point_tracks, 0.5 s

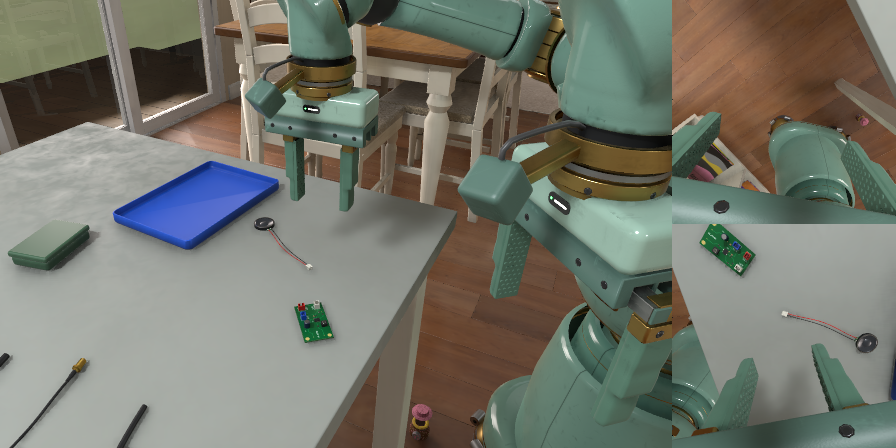R -16 -35 588, -1 85 52, -92 -21 32, 50. L 149 76 354, -1 85 52, -26 -51 82, 110. Camera 371, 2 -85 -52
0: (320.4, 88.2, 0.525)
1: (349.4, 198.3, 0.577)
2: (293.1, 186.5, 0.599)
10: (600.9, 176.2, 0.291)
11: (501.7, 277.4, 0.407)
12: (619.2, 409.7, 0.301)

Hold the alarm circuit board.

0: (318.1, 152.6, 0.460)
1: (351.9, 260.1, 0.526)
2: (282.9, 264.0, 0.518)
10: (600.7, 176.5, 0.291)
11: (501.5, 277.5, 0.407)
12: (618.9, 409.9, 0.301)
